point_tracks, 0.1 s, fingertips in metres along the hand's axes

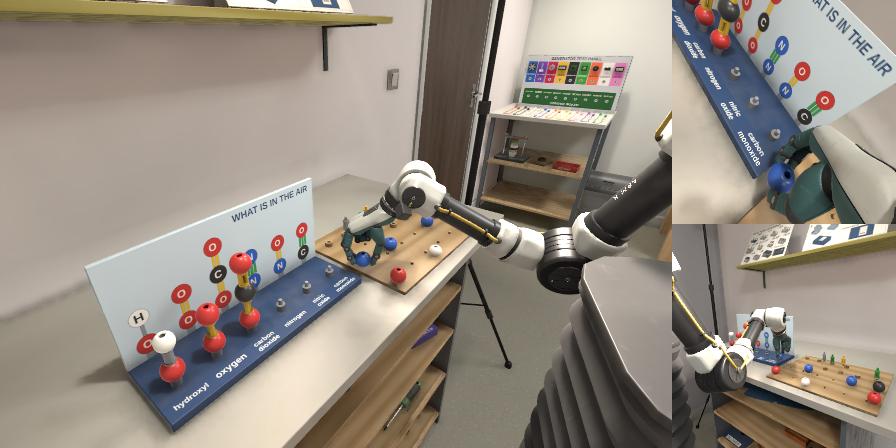R 65 81 834, 2 89 46, -97 -9 21, 28, tips 16 26 124, 25 69 125, 5 69 125, -9 40 58, -21 40 53. Base. Camera 520, -2 -89 -46
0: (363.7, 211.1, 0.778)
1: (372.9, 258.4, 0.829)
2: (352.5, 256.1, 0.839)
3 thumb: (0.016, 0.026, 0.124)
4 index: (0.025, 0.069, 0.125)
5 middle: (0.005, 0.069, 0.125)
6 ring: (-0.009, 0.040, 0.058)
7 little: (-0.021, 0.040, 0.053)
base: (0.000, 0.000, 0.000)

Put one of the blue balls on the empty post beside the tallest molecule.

0: (342.1, 214.5, 0.745)
1: (350.0, 262.7, 0.798)
2: (335.1, 262.0, 0.801)
3 thumb: (0.018, 0.054, 0.114)
4 index: (0.022, 0.053, 0.120)
5 middle: (0.005, 0.054, 0.119)
6 ring: (-0.010, 0.041, 0.058)
7 little: (-0.021, 0.040, 0.052)
